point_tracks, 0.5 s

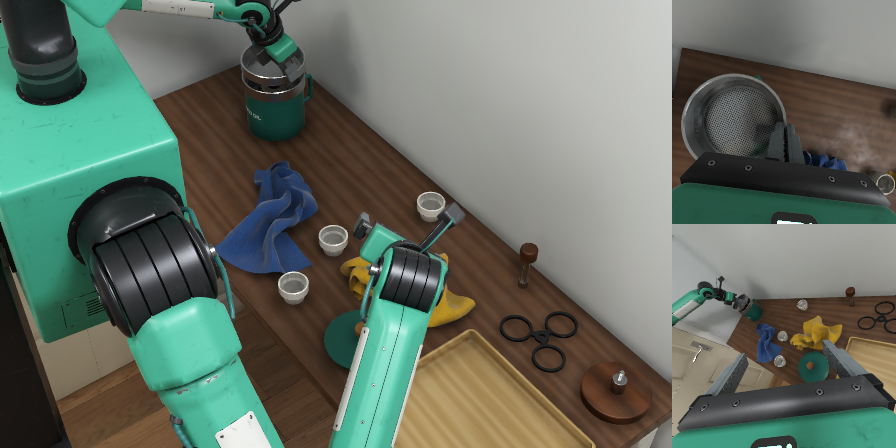R 90 25 1434, 0 -22 98, 87 49 11, 110. L -93 -303 2018, 30 51 81, 59 57 -58, 3. Base. Camera 1386, -1 -71 -71
0: (403.2, 261.8, 1.317)
1: (358.8, 218.3, 1.427)
2: (436.8, 262.5, 1.441)
10: (267.7, 33.4, 1.921)
11: (292.2, 75.4, 2.011)
12: (285.8, 69.9, 2.024)
base: (0.000, 0.000, 0.000)

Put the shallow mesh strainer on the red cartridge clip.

0: (403.2, 262.0, 1.317)
1: (358.8, 218.3, 1.427)
2: (436.8, 262.6, 1.441)
10: (267.6, 42.5, 1.936)
11: (291.4, 83.4, 2.027)
12: (285.9, 78.6, 2.039)
